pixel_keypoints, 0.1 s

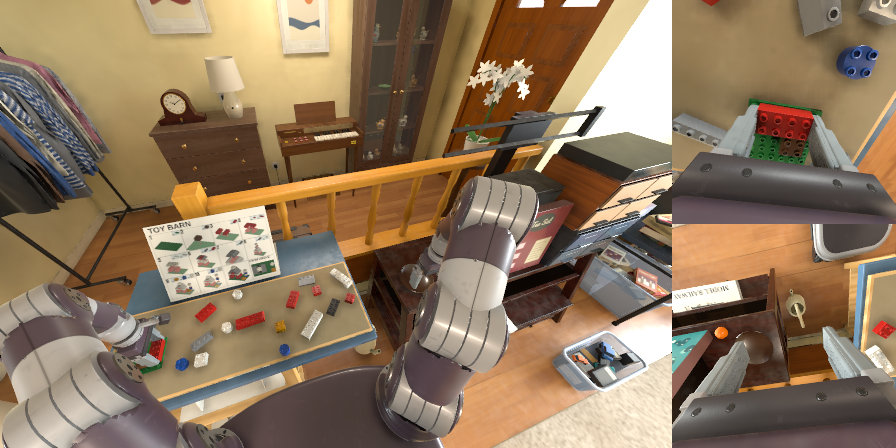R 301 182 736, 0 73 69, -96 20 -21, 94. L -572 400 709, 1 73 68, 32 65 -69, 62. Base. Camera 818, 0 -73 -69

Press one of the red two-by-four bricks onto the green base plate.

R601547500604574500575587500 L300669516320707521326673510 B500500500
